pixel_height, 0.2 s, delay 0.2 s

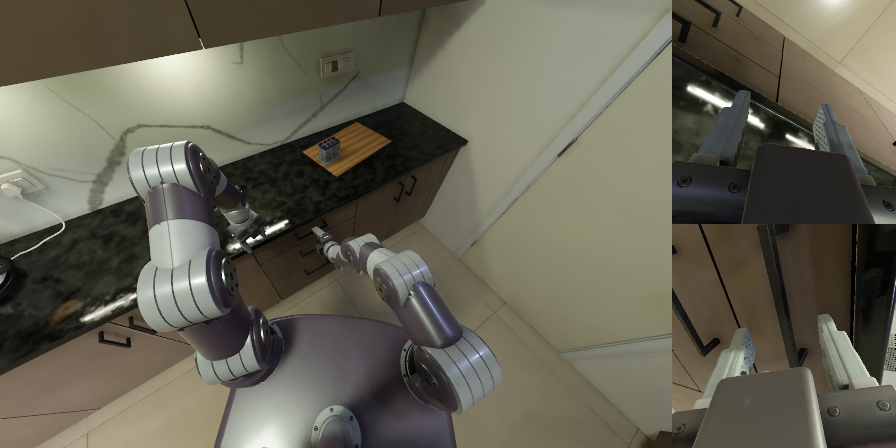R -84 866 559, -49 41 77, -22 -91 35, 60. L -281 672 408, 0 100 2, -57 2 -82, 60. Base. Head 5 54. Camera 947, 0 81 59, 100 0 0

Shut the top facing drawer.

R322240106500500500499 L254241276500500500500 B500500500
